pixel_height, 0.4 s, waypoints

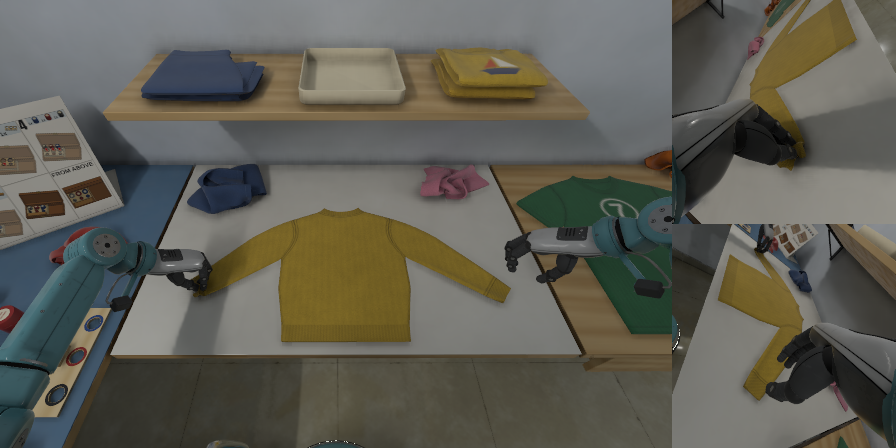R 376 521 321, 0 100 0, -83 -1 55, 36, tips 15 21 124, 21 72 125, 4 73 125. L -310 622 348, -1 100 0, -83 -1 -56, 0, tips 15 -40 125, 22 -52 126, 5 -51 125. Base. Head 0 50. Camera 644, 0 76 65, 100 0 0

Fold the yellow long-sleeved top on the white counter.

R527270123500500500499t500500500i500499500m500501500 L201276058500499499500t506461478i496526486m500512493 B500500500 E500499
